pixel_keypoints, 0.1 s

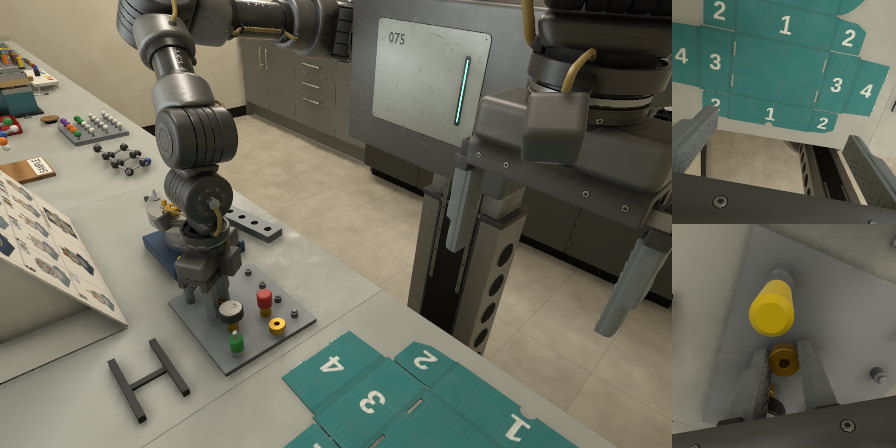R -195 131 695, -2 84 54, 25 -51 82, 24. L 142 34 314, -3 84 53, -65 -42 63, 110. Base. Camera 517, 3 -84 -53

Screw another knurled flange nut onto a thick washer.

R368496470375596487381584459 L742330500 B500500500
